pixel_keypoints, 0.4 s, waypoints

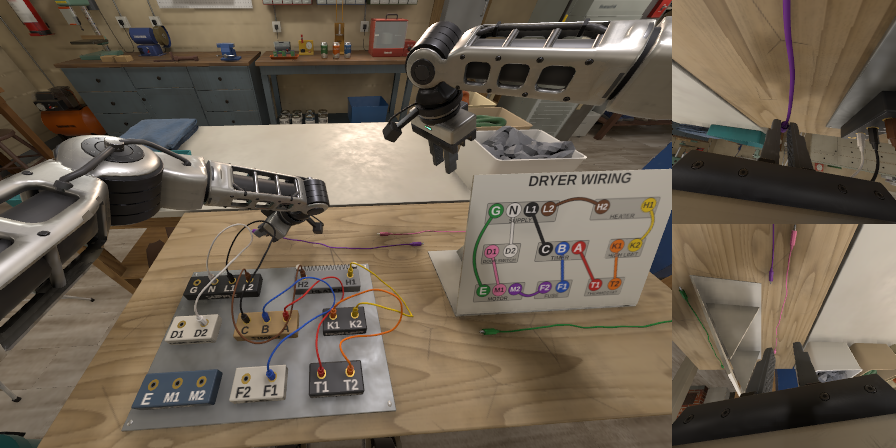R 228 -129 470, 43 51 74, -40 -63 66, 26. L -196 16 588, -71 34 61, -26 68 -68, 11. Base. Head 0 45. Camera 1296, 0 -71 -71

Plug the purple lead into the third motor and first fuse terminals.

R601333500 L447481502420511505424504493 B500500500
